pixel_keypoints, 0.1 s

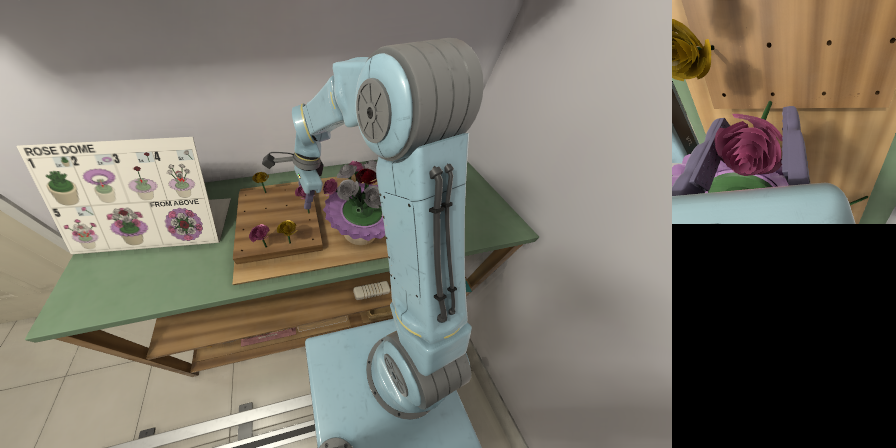R -95 -92 656, -22 68 69, -36 -72 59, 51. Camera 1369, 0 -64 -77

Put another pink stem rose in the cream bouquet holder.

R471388490468458496462437488
